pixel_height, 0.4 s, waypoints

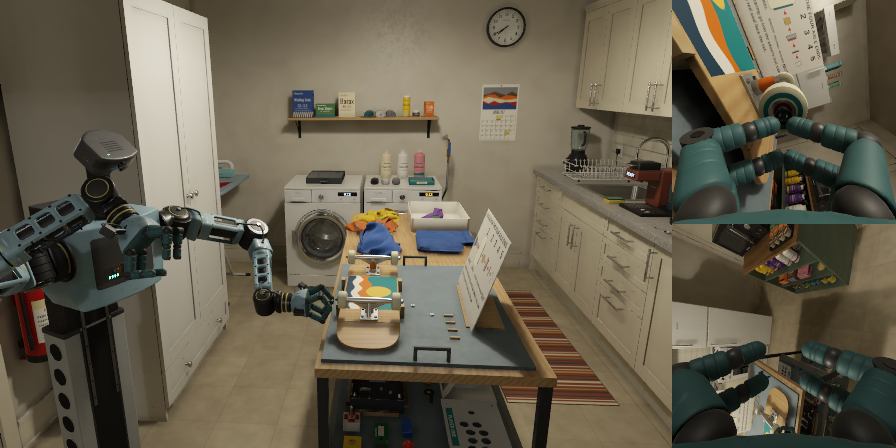R -334 346 929, 70 61 -37, -67 74 -6, 30, tips 19 -23 109, 19 23 109, -19 23 109, -19 -23 109. L -8 637 1401, 100 0 -9, -3 -94 -33, 5, tips 19 10 109, 19 -11 109, -19 -6 108, -19 7 108. Base. Camera 738, 0 26 96, 100 1 0

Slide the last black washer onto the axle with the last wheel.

R169269392500500500501t500500500i500500500m500500501r500500500 L336303100500500500495t500498499i500505497m500501499r500499499 B500500500
